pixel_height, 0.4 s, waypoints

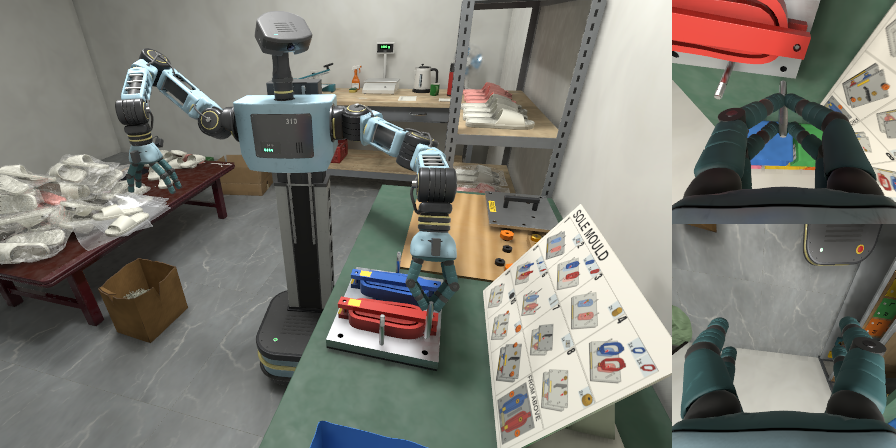R -561 406 1011, 0 100 0, 99 0 -12, 112, tips 19 -66 131, 19 66 131, -19 66 131, -19 -66 131. L 166 464 533, -7 89 -45, 99 0 -14, 0, tips 19 7 130, 19 -6 130, -19 -13 132, -19 11 132. Base. Camera 603, -1 48 88, 100 3 0

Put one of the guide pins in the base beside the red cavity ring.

R154185197 L427314109499501500500t500499499i500504498m500507498r500493498 B500500500
